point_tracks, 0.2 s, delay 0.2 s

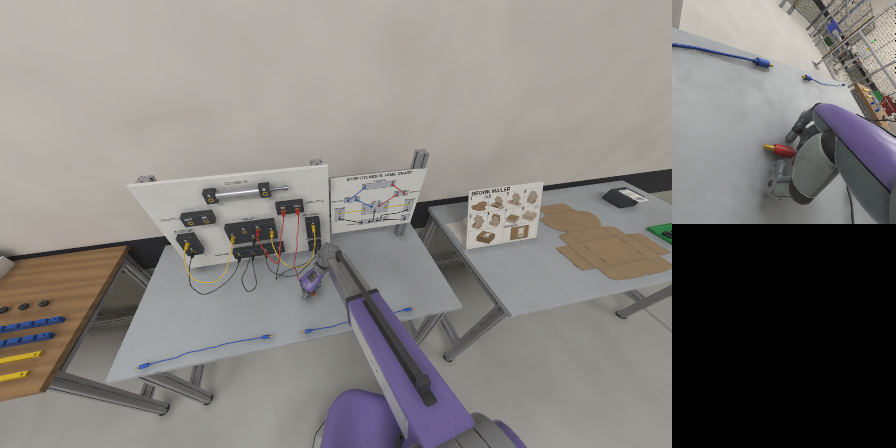R -108 308 997, -9 65 75, -69 50 -52, 12, tips 17 26 104, 17 69 105, 6 36 87, -8 32 78, -19 32 71. Base. Camera 920, 0 -72 -70
0: (311.1, 279.8, 0.906)
1: (313.4, 289.9, 1.005)
2: (308.1, 294.7, 0.988)
3: (0.017, 0.026, 0.104)
4: (0.017, 0.069, 0.105)
5: (0.006, 0.036, 0.087)
6: (-0.008, 0.032, 0.078)
7: (-0.019, 0.032, 0.071)
base: (0.000, 0.000, 0.000)

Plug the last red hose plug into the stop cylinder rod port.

0: (311.0, 280.1, 0.908)
1: (313.4, 290.2, 1.007)
2: (308.1, 294.9, 0.990)
3: (0.017, 0.025, 0.105)
4: (0.017, 0.070, 0.105)
5: (0.006, 0.036, 0.086)
6: (-0.009, 0.032, 0.077)
7: (-0.018, 0.032, 0.071)
